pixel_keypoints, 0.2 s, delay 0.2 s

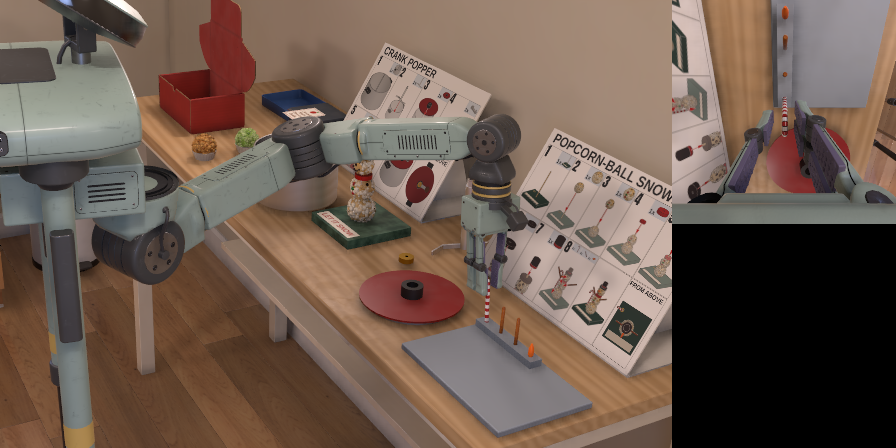R 254 93 1745, 0 94 34, -88 16 -44, 26. Base. Camera 914, 4 -90 -42

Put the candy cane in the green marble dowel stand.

R652480500654579497644582503 B500500500
